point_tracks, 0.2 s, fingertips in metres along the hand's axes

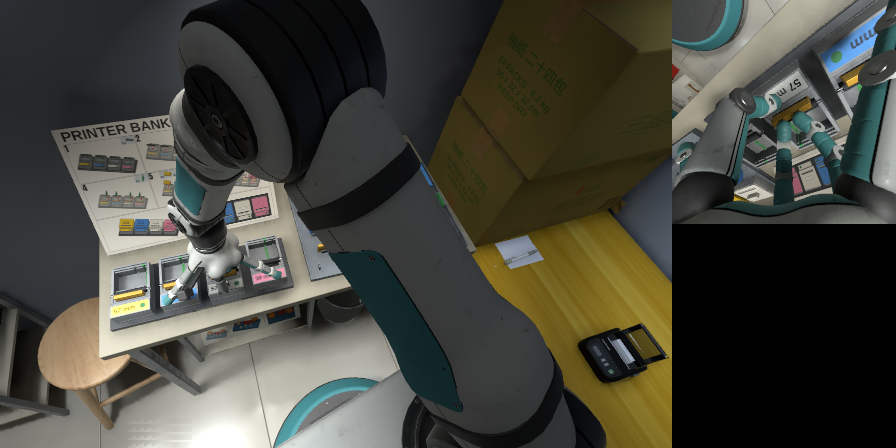R -248 112 783, -10 54 84, -29 -82 49, 20, tips 0 -18 147, 112 -36 130, 11 15 147, -11 15 147, -113 -36 129. Base. Camera 815, 10 -55 -83
0: (211.8, 247.7, 0.683)
1: (223.5, 282.2, 0.773)
2: (221.0, 265.9, 0.793)
3 thumb: (0.000, -0.018, 0.147)
4 index: (0.112, -0.036, 0.130)
5 middle: (0.011, 0.015, 0.147)
6 ring: (-0.011, 0.015, 0.147)
7 little: (-0.113, -0.036, 0.129)
base: (0.000, 0.000, 0.000)

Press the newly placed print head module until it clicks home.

0: (210.9, 246.0, 0.677)
1: (222.7, 281.4, 0.767)
2: (220.2, 264.5, 0.788)
3 thumb: (0.000, -0.019, 0.147)
4 index: (0.113, -0.037, 0.129)
5 middle: (0.011, 0.016, 0.147)
6 ring: (-0.010, 0.016, 0.147)
